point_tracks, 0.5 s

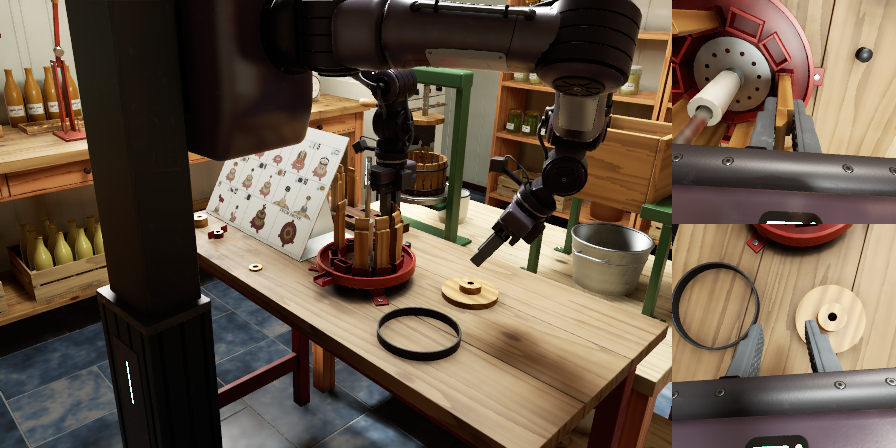R 265 54 1024, -50 67 56, 48 -33 82, 39. L 115 -13 1217, 0 93 38, 74 -26 62, 13. Base. Camera 564, 1 -93 -38
0: (526.5, 207.4, 0.957)
1: (476.7, 258.8, 1.000)
2: (485.5, 246.7, 1.048)
10: (390.3, 163.4, 1.172)
11: (393.7, 215.3, 1.228)
12: (383.0, 219.1, 1.207)
base: (0.000, 0.000, 0.000)

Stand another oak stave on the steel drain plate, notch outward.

0: (526.6, 207.5, 0.957)
1: (476.8, 258.9, 1.000)
2: (485.6, 246.8, 1.048)
10: (390.5, 163.2, 1.172)
11: (395.6, 214.4, 1.232)
12: (381.2, 219.6, 1.204)
